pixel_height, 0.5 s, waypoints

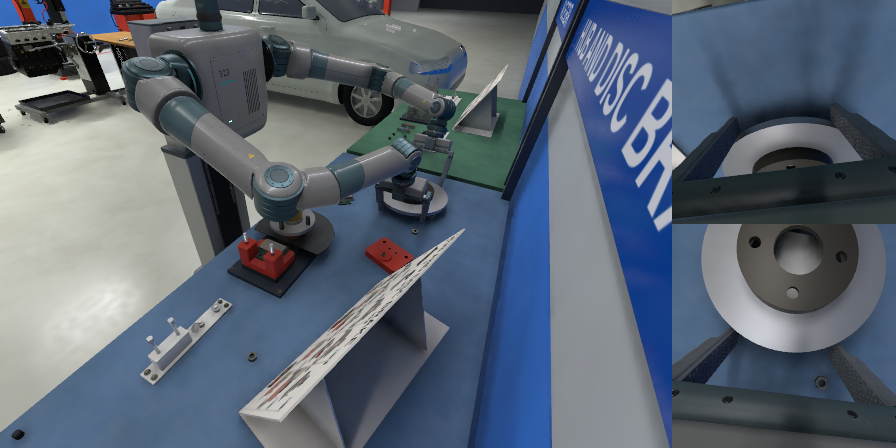R 223 582 804, 17 93 33, 88 1 -47, 128. L 328 582 999, -18 93 -32, 88 0 -48, 128. Base. Camera 607, 1 62 79, 100 -2 0

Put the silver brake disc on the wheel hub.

R395195081504500497500 L414170082496500502500 B500500500
